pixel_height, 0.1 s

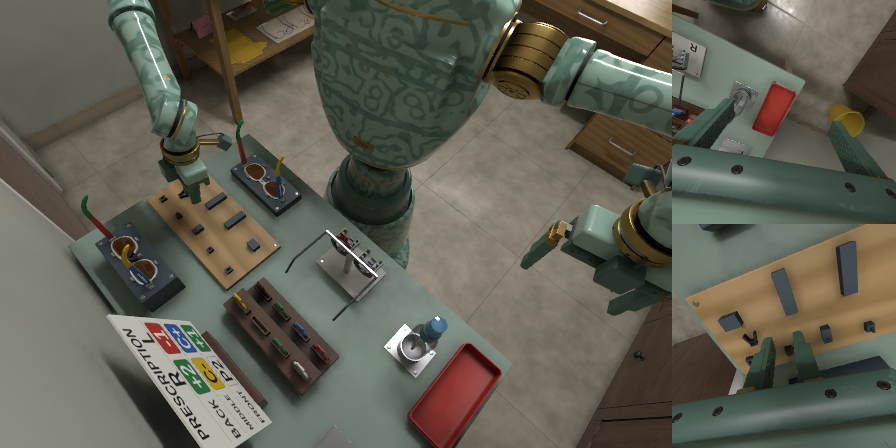R -278 692 469, -10 99 -9, 63 -1 -78, 22. L 347 450 182, 0 100 0, 85 0 -53, 110. Base. Camera 759, 5 86 50, 100 -6 0

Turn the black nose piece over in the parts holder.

R189192067503541496500 L572281310500500500500 B500500500
